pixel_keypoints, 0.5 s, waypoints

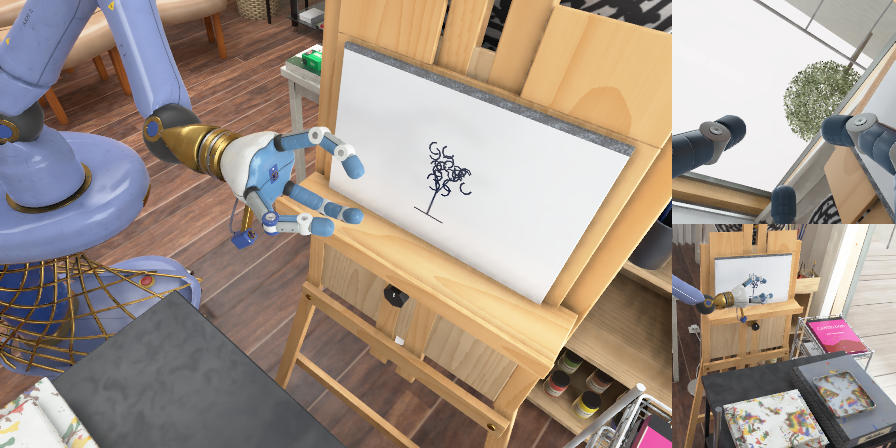R 6 -22 473, 84 37 -40, 54 -61 57, 56, tips 0 -36 146, 31 18 146, -32 18 146. Camera 1396, 0 -68 -73

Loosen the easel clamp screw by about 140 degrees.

R429520662485607682520542672t500500500i500500500m500500501
